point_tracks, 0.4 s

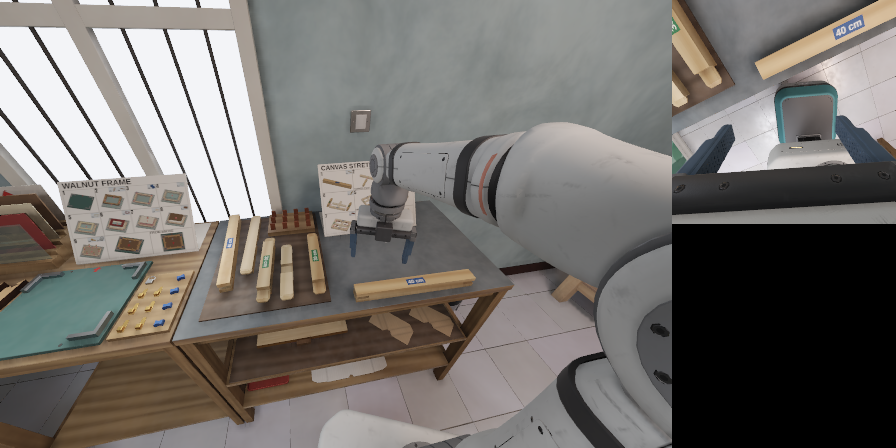R 102 72 535, 0 80 60, 98 11 -15, 110. Base. Camera 618, 0 -80 -60
0: (384.4, 211.3, 0.464)
1: (350.8, 249.7, 0.545)
2: (405.8, 256.7, 0.526)
base: (0.000, 0.000, 0.000)

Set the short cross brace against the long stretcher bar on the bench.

0: (384.4, 211.3, 0.464)
1: (350.8, 249.7, 0.545)
2: (405.8, 256.6, 0.526)
base: (0.047, 0.001, 0.020)
